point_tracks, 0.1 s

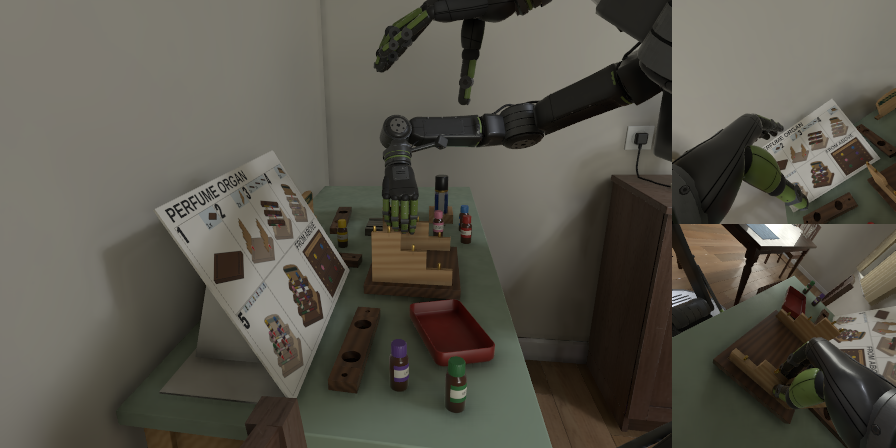R 163 6 1010, 8 94 33, -5 33 -94, 6, tips 15 34 125, 21 56 126, 4 54 125, -13 50 121, -27 50 110. L 120 -197 611, -33 82 48, 89 44 -13, 96, tips 15 12 123, 21 -106 124, 4 -106 125, -13 -107 122, -28 -104 102. Base. Camera 1185, -4 -95 -31
0: (406.3, 173.3, 0.971)
1: (407.1, 223.7, 1.022)
2: (408.3, 227.5, 0.998)
3: (0.015, 0.034, 0.125)
4: (0.021, 0.056, 0.126)
5: (0.004, 0.054, 0.125)
6: (-0.013, 0.050, 0.121)
7: (-0.027, 0.050, 0.110)
10: (465.0, -16.8, 0.554)
11: (463.5, 94.8, 0.604)
12: (385.1, 61.2, 0.619)
13: (0.015, 0.012, 0.123)
14: (0.021, -0.106, 0.124)
15: (0.004, -0.106, 0.125)
16: (-0.013, -0.107, 0.122)
17: (-0.028, -0.104, 0.102)
base: (0.000, 0.000, 0.000)

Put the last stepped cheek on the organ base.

0: (406.2, 174.2, 0.972)
1: (407.4, 224.9, 1.021)
2: (408.3, 228.0, 1.002)
3: (0.014, 0.040, 0.124)
4: (0.021, 0.052, 0.126)
5: (0.004, 0.053, 0.124)
6: (-0.012, 0.048, 0.121)
7: (-0.028, 0.051, 0.109)
10: (465.1, -16.9, 0.554)
11: (463.6, 94.7, 0.604)
12: (385.2, 61.0, 0.619)
